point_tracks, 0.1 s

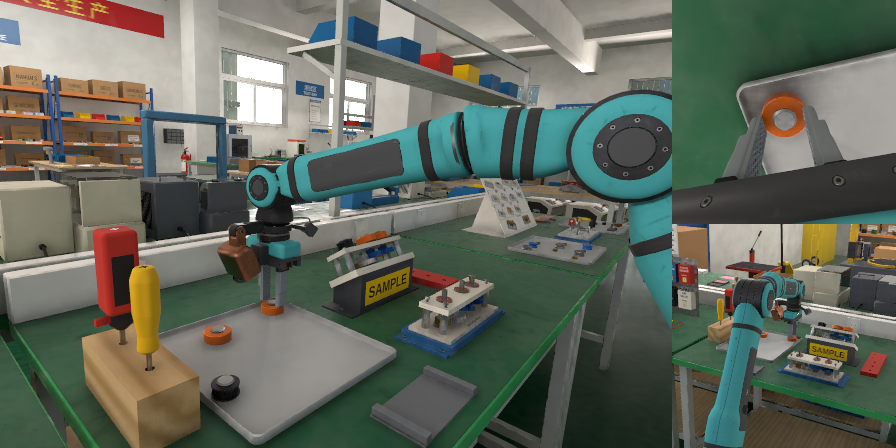R -128 147 810, -4 98 19, 75 16 -65, 38. Camera 340, 4 -98 -19
0: (272.6, 237.8, 0.788)
1: (262.8, 291.8, 0.829)
2: (281.3, 299.6, 0.792)

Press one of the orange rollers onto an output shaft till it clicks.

0: (272.6, 239.2, 0.789)
1: (262.7, 293.1, 0.830)
2: (281.2, 301.0, 0.793)
